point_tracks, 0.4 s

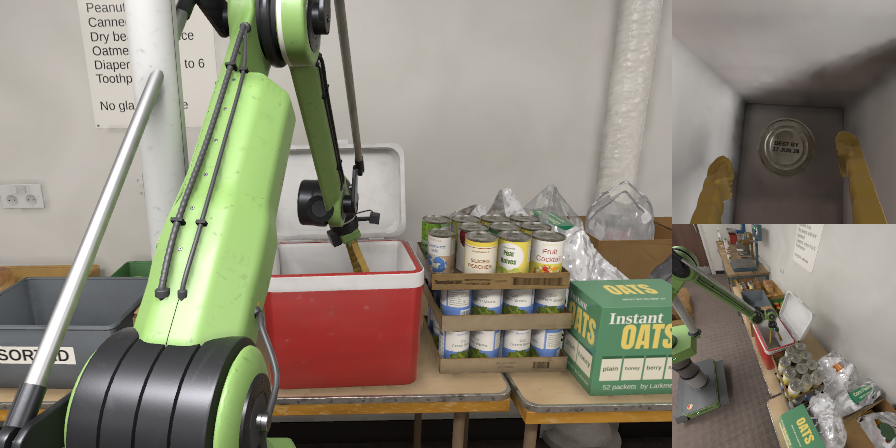R 77 151 1249, 33 87 35, 30 26 -92, 96. Camera 1412, -2 -96 -28
0: (350.3, 242.2, 1.207)
1: (357.9, 275.4, 1.302)
2: (374.4, 292.4, 1.196)

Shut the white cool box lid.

0: (348.1, 203.4, 1.185)
1: (352.3, 239.6, 1.283)
2: (374.5, 253.0, 1.182)
